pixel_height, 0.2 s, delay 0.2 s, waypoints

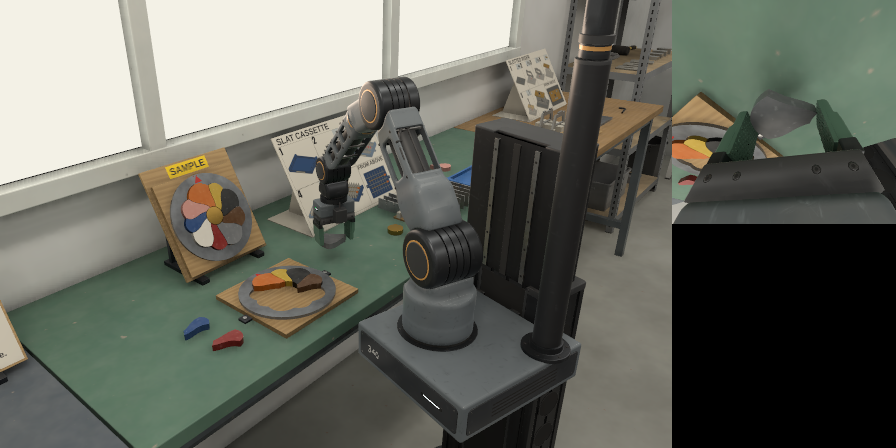R -16 691 1387, -1 100 0, 91 0 42, 74. Base. Camera 755, -1 43 90, 100 2 0

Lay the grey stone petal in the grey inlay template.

R329240073500425499481 B500500500
